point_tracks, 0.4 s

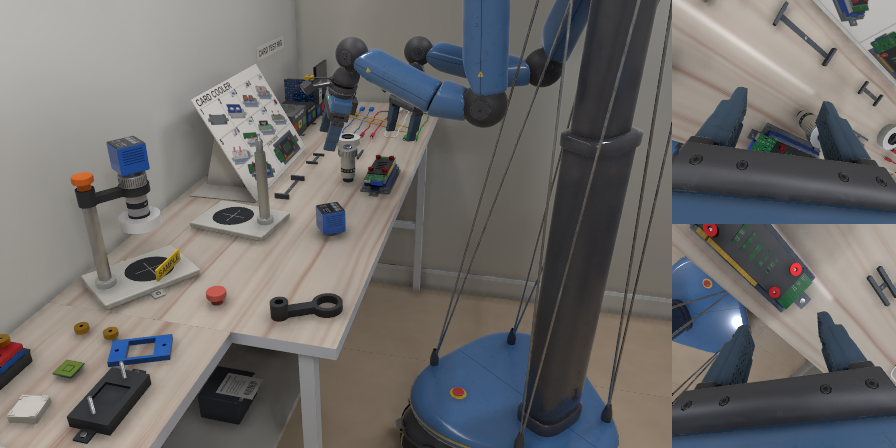R 181 -257 1653, -16 87 47, -63 -45 63, 69. L -20 -219 1483, -25 75 61, -13 -65 75, 75. Base. Camera 646, -2 -89 -45
0: (409.1, 88.7, 1.597)
1: (411.3, 136.4, 1.625)
2: (388.9, 125.2, 1.681)
10: (339.3, 93.2, 1.410)
11: (324.8, 125.5, 1.519)
12: (329.3, 146.1, 1.448)
base: (0.000, 0.000, 0.000)

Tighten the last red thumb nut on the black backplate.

0: (426.7, 80.6, 1.608)
1: (421.2, 128.6, 1.636)
2: (398.3, 112.8, 1.691)
10: (339.5, 93.1, 1.410)
11: (324.9, 125.5, 1.519)
12: (329.5, 146.0, 1.448)
